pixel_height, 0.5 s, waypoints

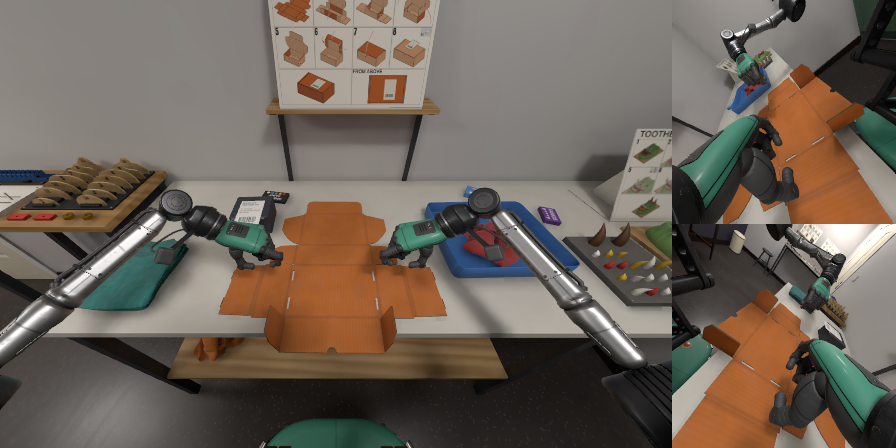R 152 444 320, -15 99 -1, -99 -15 -1, 22, tips 16 21 107, 17 73 107, 7 44 74, -10 40 66, -22 39 60. L -173 445 317, 15 99 0, -99 15 0, 21, tips 17 -21 106, 17 -72 108, 6 -43 74, -9 -41 66, -21 -39 59. Base. Head 0 38. Camera 535, 0 69 73, 100 0 0

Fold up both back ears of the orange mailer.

R393252030501501501501t500500500i500500500m500500500r500500499l500500500 L270254029501500499500t499500500i499500500m500500499r500500500l500500500 B500500500 E500499
